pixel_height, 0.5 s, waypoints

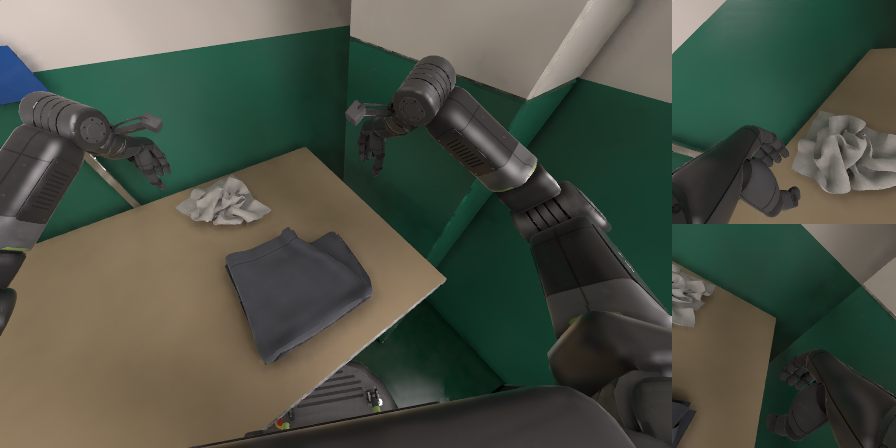R 86 334 460, 0 100 0, -31 0 95, 49, tips 15 15 125, 21 79 126, 4 79 126, -13 80 122, -28 82 109. L -440 375 451, 0 100 0, 32 0 -95, 43, tips 15 -18 124, 21 -76 125, 4 -76 125, -12 -77 122, -27 -79 110. Base. Head -8 48. Camera 556, 1 78 63, 100 -1 0

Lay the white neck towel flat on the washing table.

R369162222t500500500i500500500m500500500r500500500l500500500 L177194062500452501501t500501500i500500500m500500500r500500500l500500500 B500500500
